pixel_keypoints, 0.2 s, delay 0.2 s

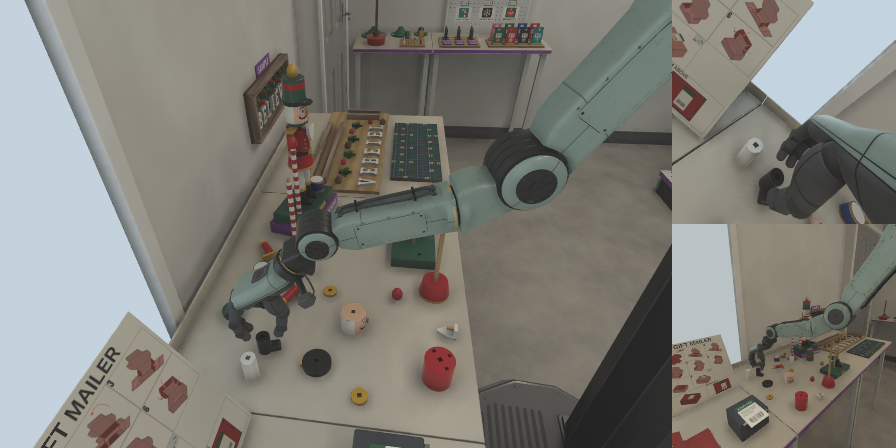R -148 212 841, 3 80 60, -100 0 6, 43, tips 19 25 149, 31 87 150, 9 87 150, -13 48 80. Base. Camera 739, -3 -79 -61

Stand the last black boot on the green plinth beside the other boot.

R417598508441661507410659507t500500500i499500500m500500500r500500500 B500500500
